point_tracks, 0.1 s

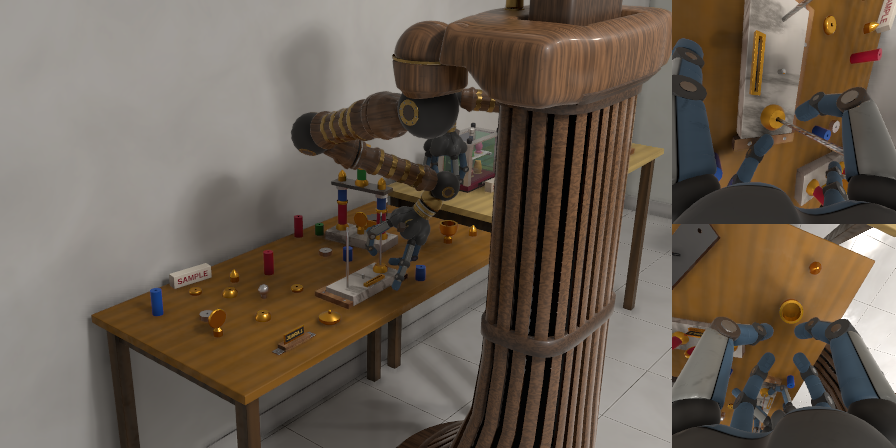R 337 -119 2544, 1 93 36, 36 33 -87, 50, tips 0 -35 179, 34 0 179, 0 34 179, -34 0 179. L 130 99 2333, -60 72 34, -76 -39 -51, 50, tips 0 34 164, 132 0 169, 1 -35 163, -131 0 169. Base. Camera 1713, -1 -93 -36
0: (444.4, 147.9, 2.500)
1: (437.5, 181.7, 2.574)
2: (448.1, 188.3, 2.513)
3: (0.000, -0.035, 0.179)
4: (0.034, 0.000, 0.179)
5: (0.000, 0.034, 0.179)
6: (-0.034, 0.000, 0.179)
10: (406.7, 227.4, 2.291)
11: (371.3, 252.9, 2.315)
12: (389.1, 262.0, 2.350)
13: (0.000, 0.034, 0.164)
14: (0.132, 0.000, 0.169)
15: (0.001, -0.035, 0.163)
16: (-0.131, 0.000, 0.169)
base: (0.000, 0.000, 0.000)

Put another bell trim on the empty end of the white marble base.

0: (444.3, 147.9, 2.500)
1: (437.5, 181.7, 2.574)
2: (448.1, 188.3, 2.513)
3: (0.000, -0.034, 0.178)
4: (0.035, 0.000, 0.179)
5: (0.000, 0.035, 0.179)
6: (-0.035, 0.000, 0.179)
10: (405.5, 218.1, 2.283)
11: (371.1, 245.4, 2.306)
12: (389.4, 253.7, 2.342)
14: (0.142, 0.000, 0.161)
15: (0.000, -0.035, 0.164)
16: (-0.141, 0.000, 0.162)
